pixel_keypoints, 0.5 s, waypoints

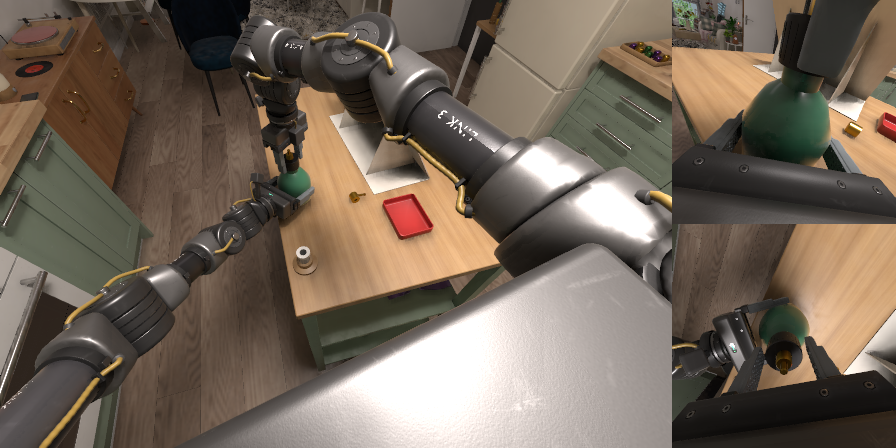R -119 -165 742, 0 58 82, 55 -68 48, 57. L -114 -115 824, 53 -54 65, 84 45 -32, 92. Base. Head -24 55. Camera 653, 0 -58 -82

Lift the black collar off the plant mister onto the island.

R447345500439404528468406473 L432470498474450502446429498 B500500500
